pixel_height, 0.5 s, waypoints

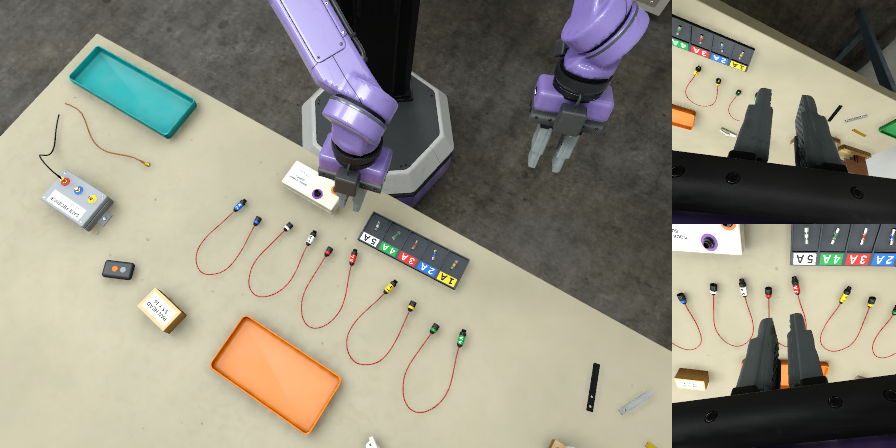R -21 779 335, -8 98 -15, 95 3 -32, 13. L 271 729 371, -9 93 -36, 97 0 -26, 24. Camera 955, -5 93 35, 100 6 0

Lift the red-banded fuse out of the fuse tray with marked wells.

R412241061486528503500 L545157226500500500500
